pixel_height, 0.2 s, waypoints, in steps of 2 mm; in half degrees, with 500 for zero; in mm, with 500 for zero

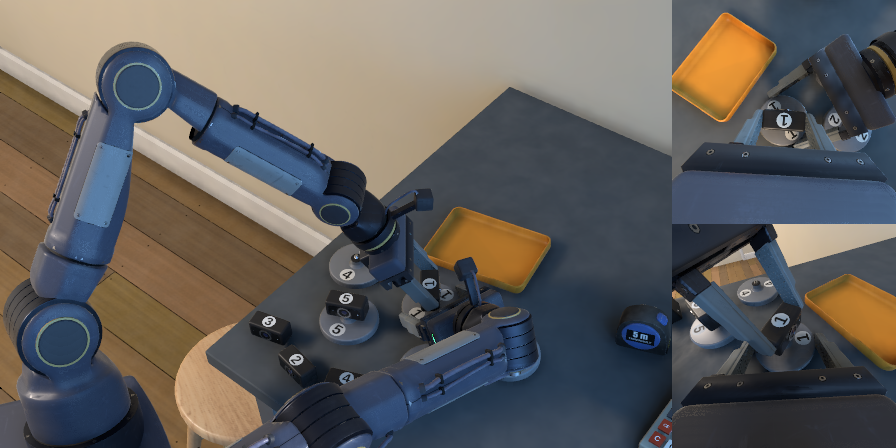R 11 1274 1093, -41 52 75, 88 0 48, 89. L 4 1235 1103, 50 87 -2, -4 0 -100, 59. Camera 2162, -8 70 71, 99 11 0

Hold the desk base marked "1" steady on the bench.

R434305444500500500484 L428284462499539500488
